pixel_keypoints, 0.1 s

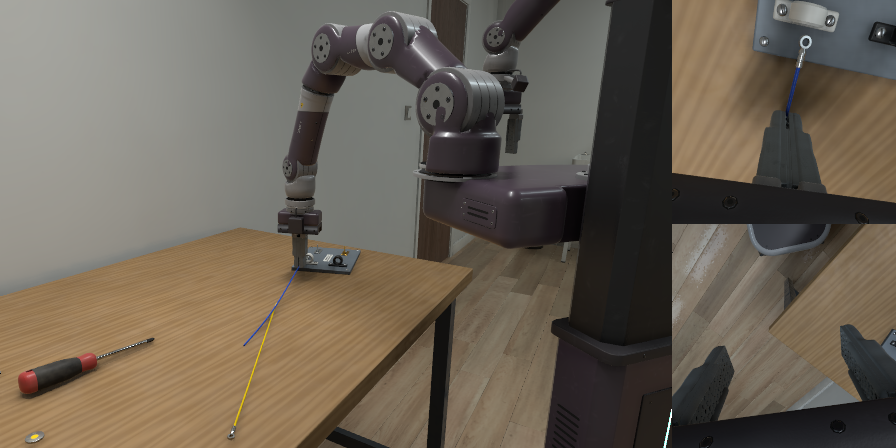R 340 -165 1021, -1 97 23, -94 7 -34, 94. L -85 89 1113, -2 97 23, 98 5 -17, 1. Base. Camera 388, 1 -97 -23

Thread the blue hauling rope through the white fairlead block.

R659301500675385500632386500 L463484502466559503460558502 B500500500
